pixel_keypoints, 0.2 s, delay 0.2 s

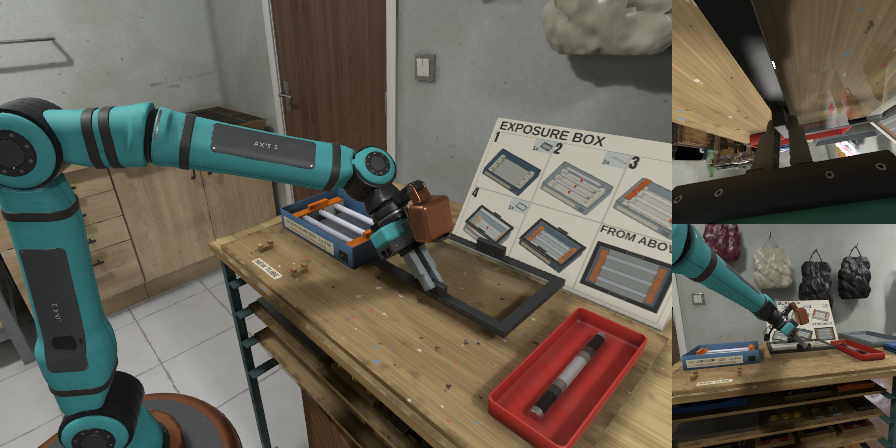R 168 100 723, 48 86 -17, 77 -33 55, 12. Base. Camera 498, -6 -89 -46

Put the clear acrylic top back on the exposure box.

R531442528561528534568522525
